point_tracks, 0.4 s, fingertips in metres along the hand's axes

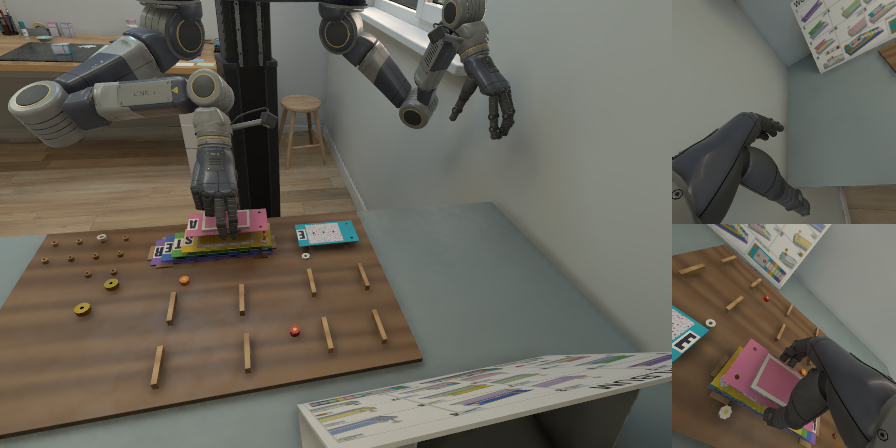R -210 -9 677, -11 79 60, 23 61 -76, 69, tips 15 5 124, 24 89 125, 6 89 125, -10 41 61, -22 40 55. L 309 -223 774, -5 80 59, -56 -52 65, 96, tips 15 12 123, 21 -106 124, 4 -106 125, -13 -107 122, -28 -104 102. Base. Camera 1311, 8 -78 -62
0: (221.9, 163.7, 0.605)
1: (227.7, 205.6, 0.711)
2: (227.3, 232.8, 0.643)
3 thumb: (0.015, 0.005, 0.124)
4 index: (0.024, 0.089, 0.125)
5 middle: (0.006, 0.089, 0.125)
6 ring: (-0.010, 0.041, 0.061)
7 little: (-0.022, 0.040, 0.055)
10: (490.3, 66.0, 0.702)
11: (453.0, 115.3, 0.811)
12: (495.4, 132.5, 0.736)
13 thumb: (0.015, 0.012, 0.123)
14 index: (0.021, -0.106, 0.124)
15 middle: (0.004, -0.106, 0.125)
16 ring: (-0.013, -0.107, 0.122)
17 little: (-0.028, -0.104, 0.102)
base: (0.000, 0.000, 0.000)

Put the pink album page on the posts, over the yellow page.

0: (226.2, 167.8, 0.612)
1: (231.3, 210.8, 0.712)
2: (231.2, 233.5, 0.656)
3 thumb: (0.016, 0.010, 0.124)
4 index: (0.024, 0.087, 0.125)
5 middle: (0.006, 0.086, 0.125)
7 little: (-0.021, 0.040, 0.055)
10: (490.3, 65.9, 0.702)
11: (452.9, 115.3, 0.811)
12: (495.4, 132.5, 0.736)
